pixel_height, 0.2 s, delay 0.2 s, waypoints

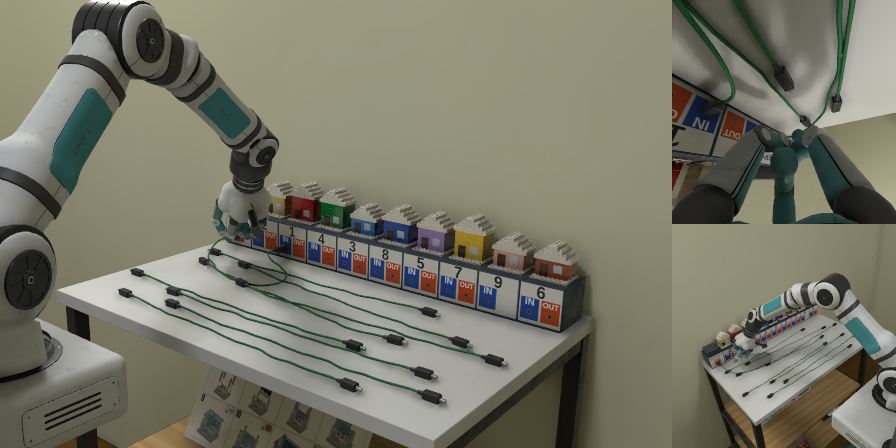R -188 452 1531, -18 85 50, -78 -43 45, 21, tips 0 13 127, -13 10 110, 11 15 147, 14 -19 84, -18 -6 146. Base. Camera 504, 0 27 96, 100 -2 0

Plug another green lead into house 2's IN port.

R224233051500447500507t500514475i493497485m500500500r498502509l500500500 B500500500
